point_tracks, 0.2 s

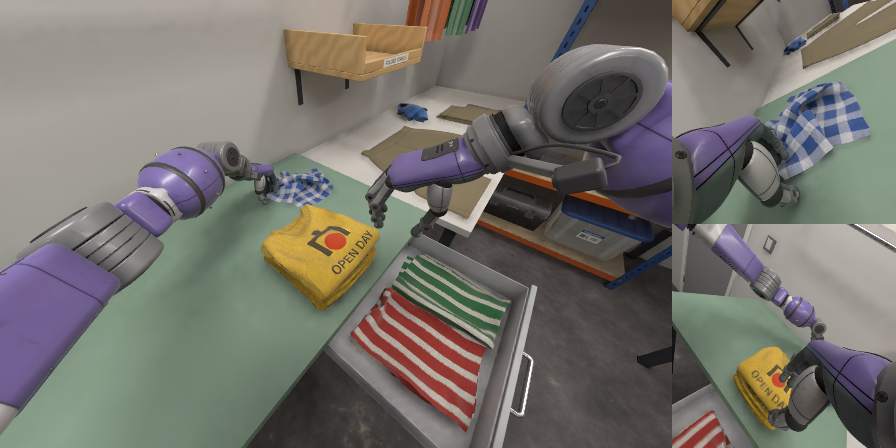R 96 0 344, -8 69 72, -94 -30 18, 41, tips 15 19 124, 21 75 125, 4 75 125, -13 76 121. L -210 -93 708, 2 66 75, -30 72 -62, 40, tips 15 -18 124, 21 -73 125, 4 -73 125, -13 -74 122. Base. Head 0 45. Camera 1251, 0 -71 -71
0: (426.8, 151.3, 0.257)
1: (417.4, 229.0, 0.338)
2: (378.1, 217.1, 0.349)
3: (0.015, 0.019, 0.124)
4: (0.021, 0.075, 0.125)
5: (0.004, 0.075, 0.125)
6: (-0.013, 0.076, 0.121)
10: (257.8, 160.8, 0.618)
11: (263.7, 199.9, 0.690)
12: (272.9, 187.8, 0.727)
13: (0.015, -0.018, 0.124)
14: (0.021, -0.073, 0.125)
15: (0.004, -0.073, 0.125)
16: (-0.013, -0.074, 0.122)
base: (0.000, 0.000, 0.000)
head: (-0.001, 0.784)

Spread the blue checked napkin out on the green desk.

0: (426.5, 151.1, 0.258)
1: (417.2, 228.8, 0.339)
2: (378.0, 217.0, 0.350)
10: (258.7, 161.1, 0.623)
11: (265.2, 199.0, 0.697)
12: (273.0, 188.8, 0.729)
13: (0.015, -0.023, 0.124)
14: (0.021, -0.069, 0.125)
15: (0.004, -0.068, 0.125)
16: (-0.013, -0.069, 0.122)
